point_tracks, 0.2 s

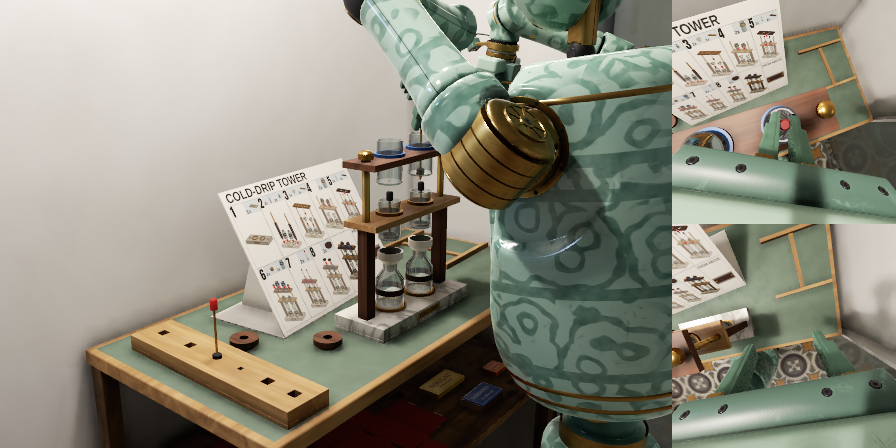R 339 -248 1523, -12 92 38, 65 -21 73, 71. L 167 -198 1346, -15 69 71, 95 -11 31, 11. Base. Camera 564, -2 -96 -27
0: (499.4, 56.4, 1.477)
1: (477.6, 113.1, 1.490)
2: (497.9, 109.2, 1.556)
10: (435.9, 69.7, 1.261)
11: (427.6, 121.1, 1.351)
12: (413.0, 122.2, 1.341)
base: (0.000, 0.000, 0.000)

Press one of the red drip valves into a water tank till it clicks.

0: (499.1, 56.6, 1.478)
1: (477.4, 113.3, 1.490)
2: (497.7, 109.3, 1.556)
10: (435.3, 70.6, 1.263)
11: (431.3, 121.9, 1.354)
12: (408.8, 123.6, 1.339)
